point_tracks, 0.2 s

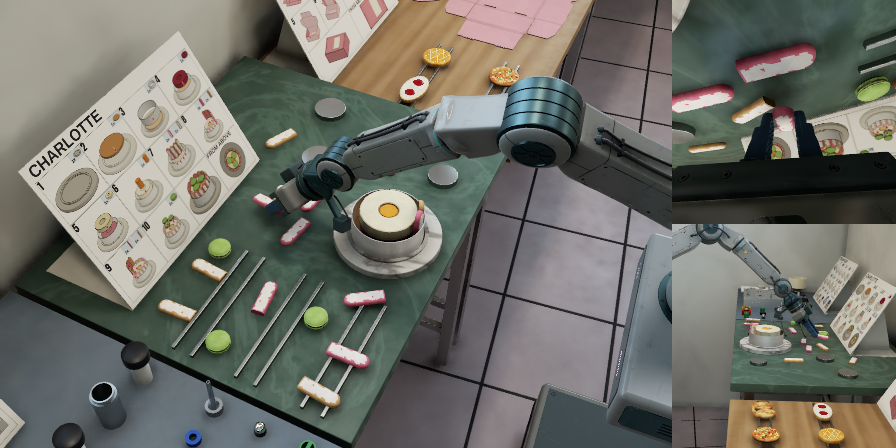R -106 -37 1411, -53 27 81, -65 48 -59, 22. Base. Camera 1065, -1 -67 -74
0: (310.1, 182.9, 1.315)
1: (285.4, 197.8, 1.424)
2: (269.3, 208.3, 1.399)
base: (0.000, 0.000, 0.000)

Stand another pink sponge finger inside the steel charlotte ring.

0: (332.4, 155.2, 1.316)
1: (313.9, 182.1, 1.426)
2: (294.8, 186.4, 1.403)
